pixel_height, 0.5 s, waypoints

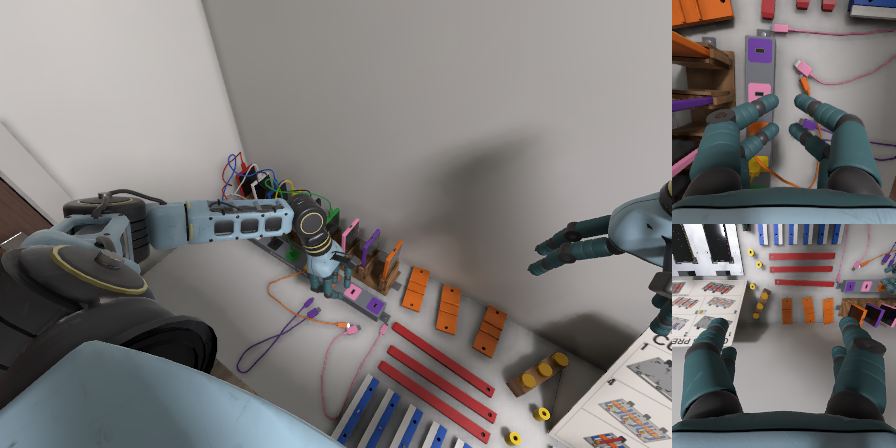R 319 345 188, 0 100 0, -82 0 57, 112, tips 19 -66 131, 19 66 131, -19 66 131, -19 -66 131. L 2 669 355, 28 94 -18, -53 -1 -85, 15, tips 19 18 130, 19 -13 129, -19 -13 129, -19 14 129. Base. Camera 773, 0 78 63, 100 0 0

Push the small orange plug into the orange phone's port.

R598282427 L333306090473477445507t500501502i500494502m500494502r500505502 B500500500
